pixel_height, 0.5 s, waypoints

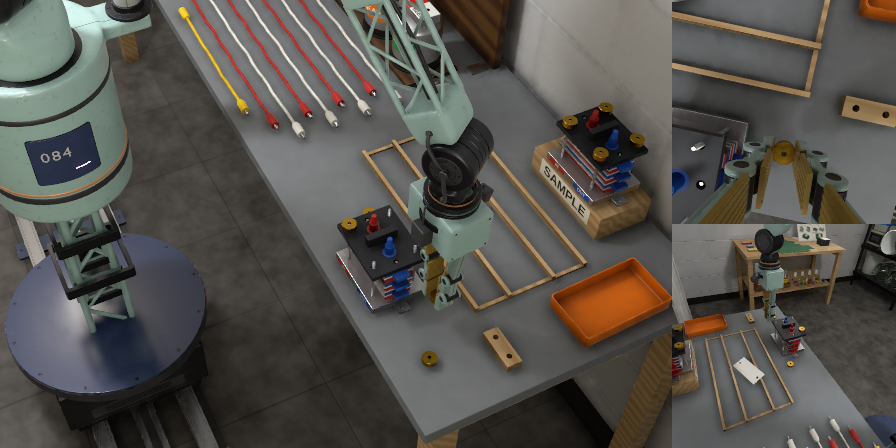R 166 1343 1017, -1 100 1, 50 2 -86, 24. Base. Camera 1428, -1 75 66, 100 1 0

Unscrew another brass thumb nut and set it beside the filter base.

R435309030498505499491 B500500500
